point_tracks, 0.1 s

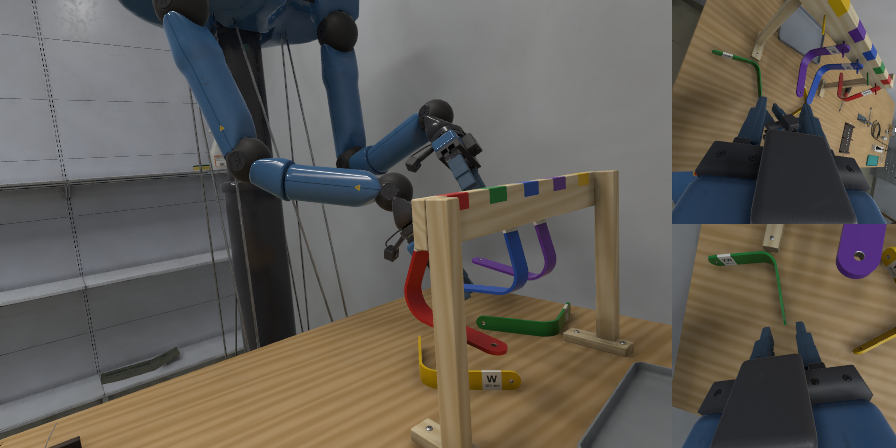R 231 122 721, 54 82 -18, -52 15 -84, 34. L 261 -64 750, 18 78 -60, -67 -35 -65, 48. Base. Camera 1078, -9 -99 -12
0: (423.6, 235.6, 0.743)
1: (466.0, 285.9, 0.744)
2: (458.6, 294.8, 0.699)
10: (451.3, 146.6, 0.822)
11: (465.5, 181.1, 0.728)
12: (481.5, 195.9, 0.772)
base: (0.000, 0.000, 0.000)

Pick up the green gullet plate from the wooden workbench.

0: (423.7, 235.8, 0.743)
1: (466.2, 286.2, 0.744)
2: (458.7, 295.1, 0.699)
10: (451.3, 146.4, 0.822)
11: (465.6, 181.0, 0.727)
12: (481.6, 195.8, 0.772)
